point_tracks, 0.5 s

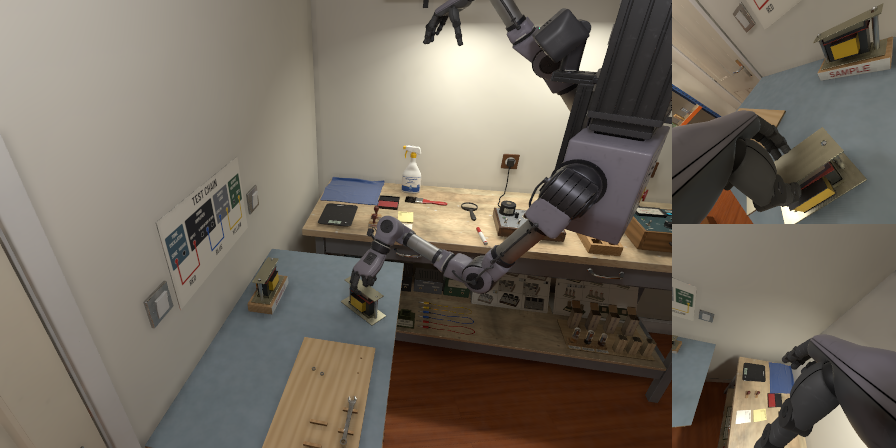R 345 -589 1271, 2 87 50, -74 -33 59, 96, tips 15 -12 123, 26 105 124, 5 106 125, -16 106 122, -40 102 103. L 93 212 1342, 2 87 50, 76 -34 56, 39, tips 15 -20 124, 23 -73 126, 5 -74 125, -12 -43 55, -28 -40 51. Base. Camera 1857, -2 -87 -50
0: (446.9, -3.1, 1.212)
1: (458.9, 40.8, 1.237)
2: (426.5, 38.9, 1.306)
3: (0.015, -0.012, 0.123)
4: (0.026, 0.105, 0.124)
5: (0.005, 0.106, 0.125)
6: (-0.016, 0.106, 0.122)
7: (-0.040, 0.102, 0.103)
10: (362.7, 256.1, 1.283)
11: (368.4, 281.7, 1.359)
12: (356.0, 289.1, 1.326)
13: (0.015, -0.020, 0.124)
14: (0.023, -0.073, 0.126)
15: (0.005, -0.074, 0.125)
16: (-0.012, -0.043, 0.055)
17: (-0.028, -0.040, 0.051)
base: (0.000, 0.000, 0.000)

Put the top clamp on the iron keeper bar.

0: (446.9, -3.2, 1.212)
1: (458.9, 40.8, 1.237)
2: (426.5, 38.9, 1.306)
10: (362.7, 258.0, 1.287)
11: (366.8, 284.3, 1.358)
12: (357.5, 289.8, 1.334)
13: (0.017, -0.042, 0.119)
14: (0.022, -0.060, 0.123)
15: (0.005, -0.065, 0.122)
17: (-0.027, -0.039, 0.051)
